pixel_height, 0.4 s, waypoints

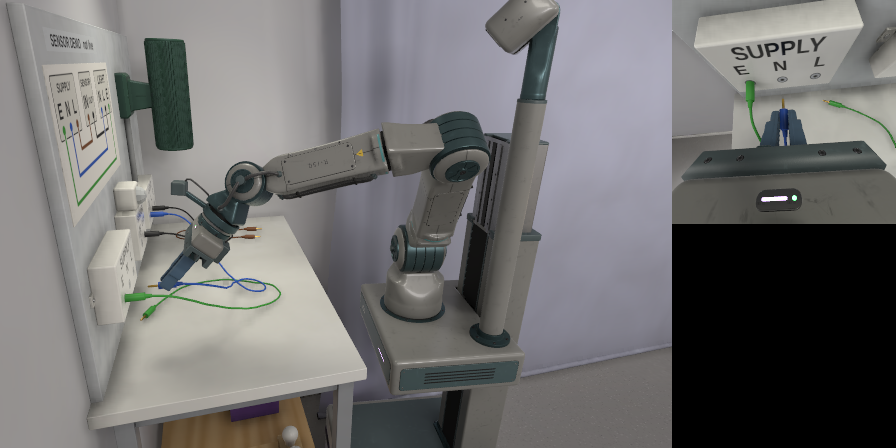R -284 366 679, -64 75 -19, -28 1 96, 12. Base. Camera 507, 1 35 94, 100 -3 0

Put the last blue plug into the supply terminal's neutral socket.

R159275149500499500489 B500500500
